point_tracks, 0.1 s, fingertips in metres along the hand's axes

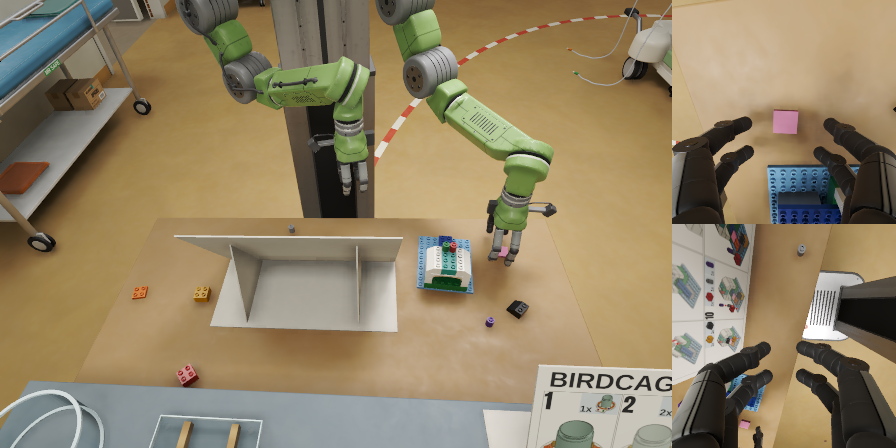R 38 -97 948, 7 68 73, -16 -71 68, 28, tips 18 -22 147, 18 22 146, -18 22 147, -18 -22 147. L 395 47 975, 7 68 73, -20 73 -66, 79, tips 19 52 147, 18 -43 145, -18 -43 145, -18 44 146. Base. Camera 802, -7 -68 -73
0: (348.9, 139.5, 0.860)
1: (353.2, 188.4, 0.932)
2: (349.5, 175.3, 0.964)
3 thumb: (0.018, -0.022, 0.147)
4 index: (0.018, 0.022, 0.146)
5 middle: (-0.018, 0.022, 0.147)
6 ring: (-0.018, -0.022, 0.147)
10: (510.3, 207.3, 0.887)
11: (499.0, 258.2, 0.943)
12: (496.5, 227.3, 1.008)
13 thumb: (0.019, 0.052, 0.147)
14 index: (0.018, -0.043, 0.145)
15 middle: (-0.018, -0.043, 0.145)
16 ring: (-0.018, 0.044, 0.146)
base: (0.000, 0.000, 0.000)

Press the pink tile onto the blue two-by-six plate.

0: (348.9, 139.4, 0.861)
1: (353.2, 188.2, 0.932)
2: (349.5, 175.3, 0.964)
10: (510.1, 208.1, 0.889)
11: (498.8, 255.9, 0.950)
12: (496.7, 230.9, 1.002)
13 thumb: (0.019, 0.043, 0.146)
14 index: (0.018, -0.031, 0.131)
15 middle: (-0.018, -0.030, 0.131)
16 ring: (-0.018, 0.032, 0.131)
